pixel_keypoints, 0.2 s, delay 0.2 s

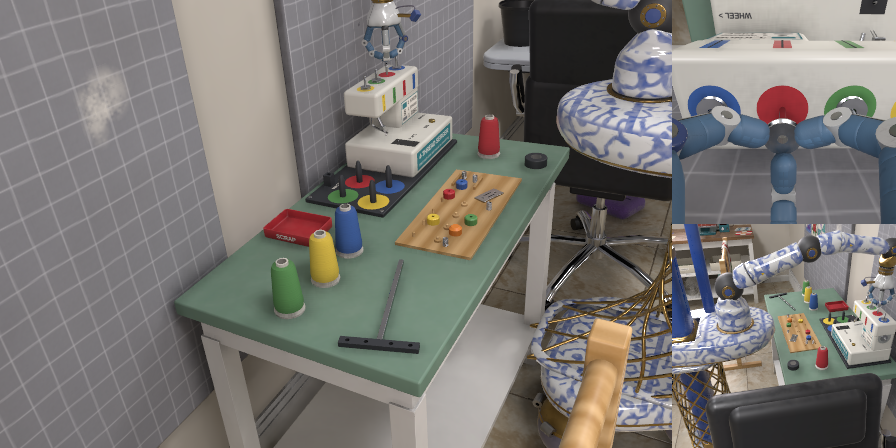R 132 -437 1676, 9 87 49, -87 31 -39, 19, tips 0 -20 132, 15 8 132, -15 8 132. Base. Camera 1470, -10 -86 -50

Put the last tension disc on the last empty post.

R546190504553258501544261505t500502499i497497498m503498498 B500500500
